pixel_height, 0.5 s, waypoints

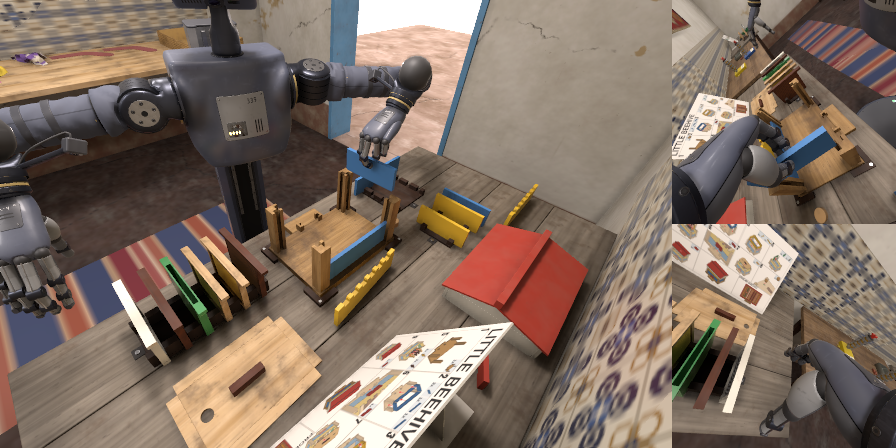R -422 412 309, 0 100 0, 49 0 -87, 96, tips 15 -12 123, 21 106 124, 4 106 125, -13 107 122, -28 104 102. L 104 406 688, 0 100 0, 71 0 70, 6, tips 15 -36 124, 23 -57 125, 6 -56 125, -10 -43 56, -22 -41 51. Base. Camera 635, 3 67 74, 100 -4 0

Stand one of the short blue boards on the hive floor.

R064275223t500500500 L369165216498505505494t501489496i499505498m500506497r500501500l500500500 B500500500
